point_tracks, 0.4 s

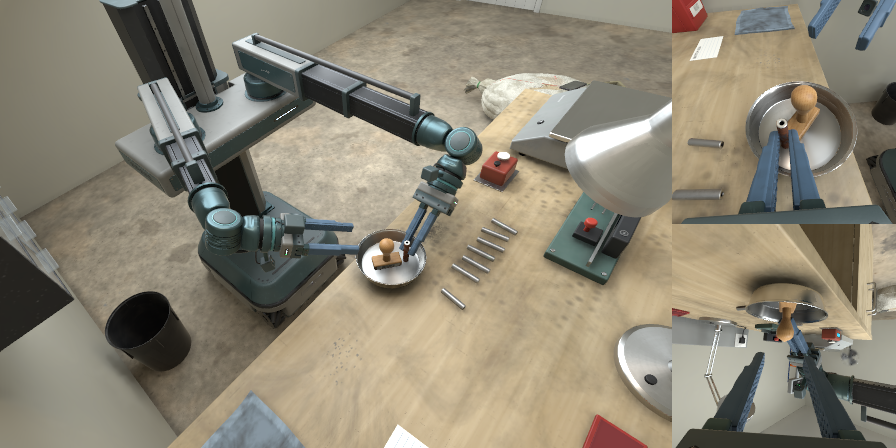R 27 28 727, 96 6 28, -15 -72 67, 48. L 156 51 788, -45 88 12, -74 -45 50, 11. Camera 1459, -9 -67 -74
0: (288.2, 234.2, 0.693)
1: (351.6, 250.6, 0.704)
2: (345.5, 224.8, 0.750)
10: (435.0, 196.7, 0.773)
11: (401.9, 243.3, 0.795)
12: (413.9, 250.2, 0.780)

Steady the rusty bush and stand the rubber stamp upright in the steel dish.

0: (287.7, 234.3, 0.693)
1: (351.4, 250.3, 0.703)
2: (345.3, 224.5, 0.749)
10: (435.3, 196.8, 0.773)
11: (398.8, 241.5, 0.800)
12: (417.5, 252.2, 0.776)
